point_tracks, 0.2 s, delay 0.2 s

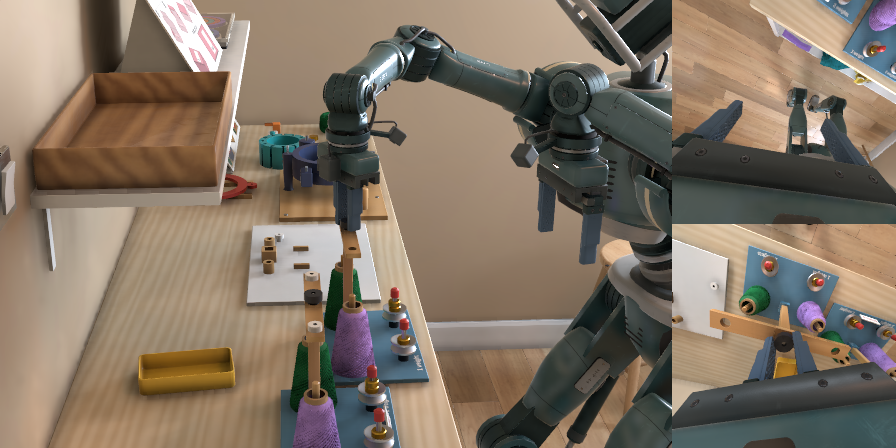R 19 -7 1647, 0 93 36, 55 30 -78, 25. L 316 20 1399, 0 93 36, -27 -35 90, 110. Base. Camera 830, 0 -93 -36
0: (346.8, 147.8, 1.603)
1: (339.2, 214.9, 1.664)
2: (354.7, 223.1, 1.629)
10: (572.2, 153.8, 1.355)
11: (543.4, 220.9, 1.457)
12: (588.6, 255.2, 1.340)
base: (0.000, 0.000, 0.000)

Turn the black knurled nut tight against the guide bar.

0: (347.2, 147.3, 1.602)
1: (348.8, 216.4, 1.655)
2: (345.4, 220.7, 1.637)
10: (572.3, 153.6, 1.355)
11: (543.6, 220.7, 1.457)
12: (588.8, 255.1, 1.340)
